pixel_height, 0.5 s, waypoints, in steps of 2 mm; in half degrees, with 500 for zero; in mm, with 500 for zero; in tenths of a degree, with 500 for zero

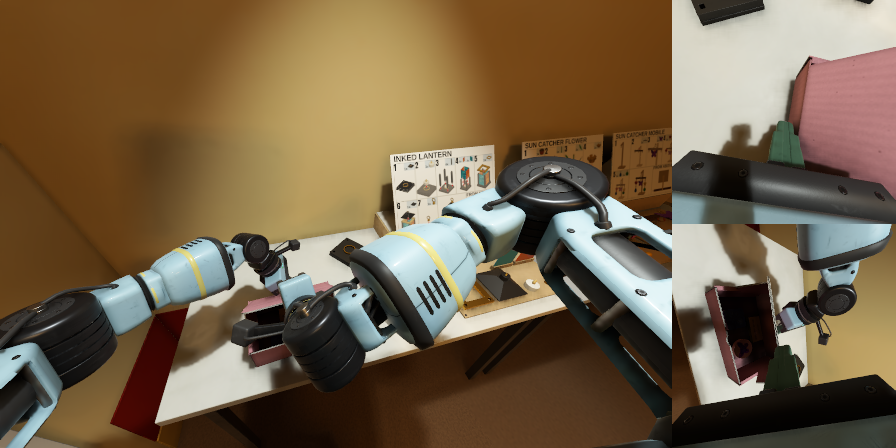R -86 385 259, -35 64 68, -29 -77 57, 0. L -121 563 413, 42 90 9, 27 -3 -96, 0. Base. Camera 1380, 0 61 79, 100 0 0

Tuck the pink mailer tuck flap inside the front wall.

R293312481501500501500 L295288408500500500500 B500500500
